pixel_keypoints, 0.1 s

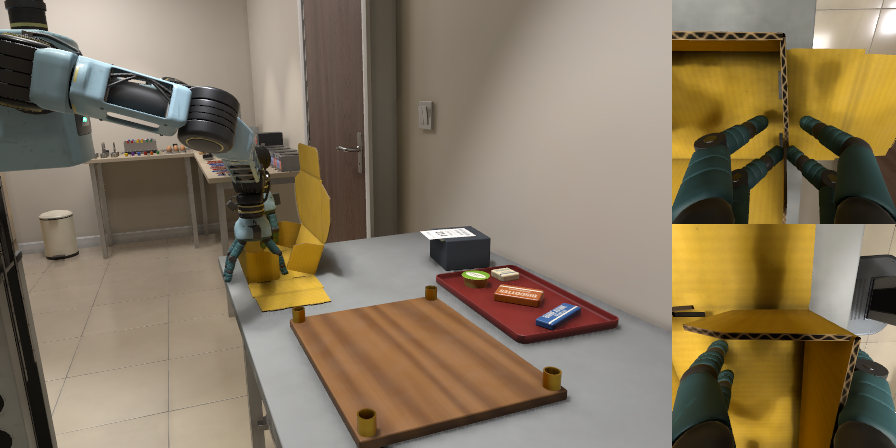R -191 111 1202, 3 97 24, -96 10 -28, 112, tips 19 -66 131, 19 66 132, -19 66 131, -19 -66 131. L -183 43 1378, 14 95 27, -28 -22 93, 31, tips 19 24 131, 19 -24 131, -19 -6 129, -19 8 130. Base. Camera 401, -4 -97 -24

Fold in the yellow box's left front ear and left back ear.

R419500502444570500393576501t499503501i500500500m500500500r500506503 L426465503430526499432533504t500500500i500500500m500510495r500490496
